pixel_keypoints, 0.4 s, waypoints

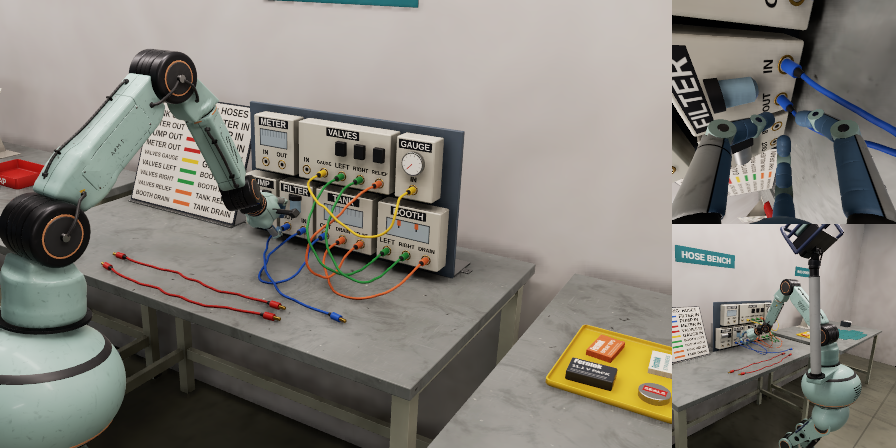R -159 -8 1915, 24 25 94, -64 77 -4, 27, tips 0 -21 146, 20 12 147, -18 10 146. Base. Camera 748, 1 -94 -35

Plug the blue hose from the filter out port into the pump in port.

R402460433428499426413510426t500500500i498499500m500500500 B500500500
